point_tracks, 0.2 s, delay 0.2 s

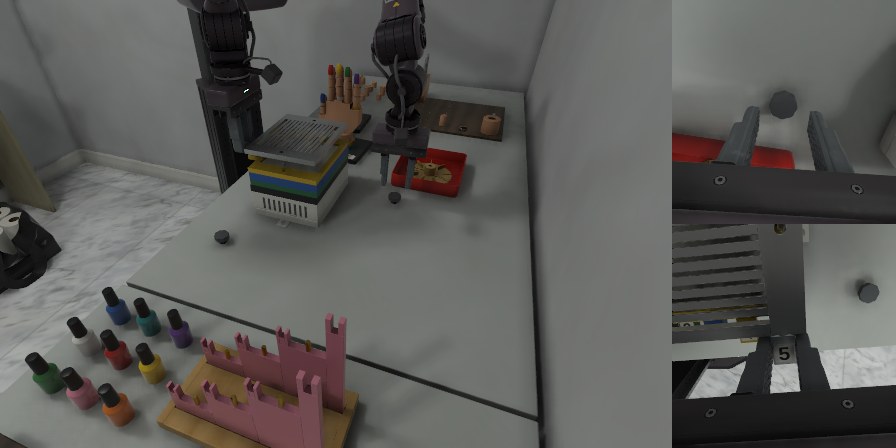R -185 -162 757, 0 79 61, -35 58 -74, 19. L 132 -95 835, 0 79 61, -96 -16 21, 42. Base. Camera 495, 0 -79 -61
0: (232.3, 80.5, 0.684)
1: (247.4, 137.9, 0.772)
2: (237.1, 146.1, 0.742)
10: (400.8, 128.2, 0.761)
11: (381.3, 177.9, 0.841)
12: (409.3, 181.7, 0.828)
base: (0.000, 0.000, 0.000)

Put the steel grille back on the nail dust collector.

0: (232.4, 80.6, 0.682)
1: (245.4, 140.0, 0.763)
2: (240.1, 144.3, 0.748)
10: (400.9, 128.2, 0.762)
11: (381.3, 177.8, 0.841)
12: (409.3, 181.7, 0.828)
